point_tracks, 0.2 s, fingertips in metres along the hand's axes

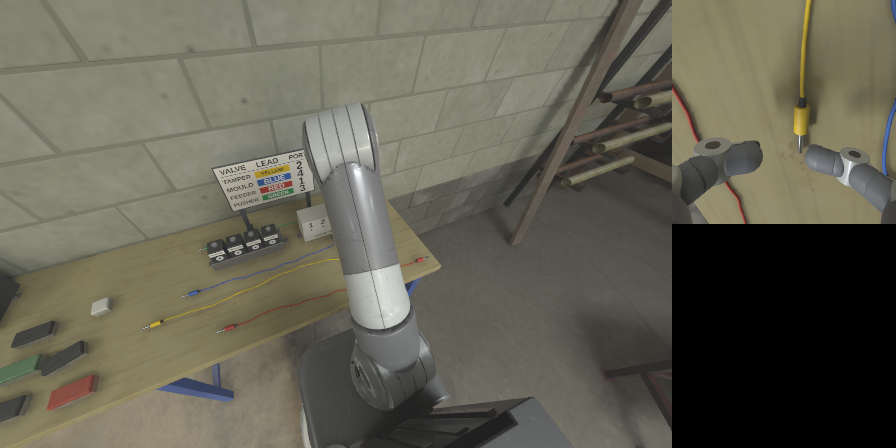R 99 123 932, 11 64 76, -11 -75 65, 33, tips 0 -29 158, 30 125 157, 0 27 160, -30 125 157. Base. Camera 833, 0 -66 -75
0: (357.9, 235.4, 0.840)
1: (359.9, 258.1, 0.915)
2: (357.6, 247.3, 0.949)
3 thumb: (0.000, -0.029, 0.158)
4 index: (0.030, 0.125, 0.157)
5 middle: (0.000, 0.027, 0.160)
6 ring: (-0.030, 0.125, 0.157)
base: (0.000, 0.000, 0.000)

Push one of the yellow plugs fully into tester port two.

0: (356.6, 235.5, 0.848)
1: (358.6, 256.7, 0.928)
2: (356.8, 245.7, 0.960)
4 index: (0.030, 0.125, 0.156)
6 ring: (-0.030, 0.125, 0.156)
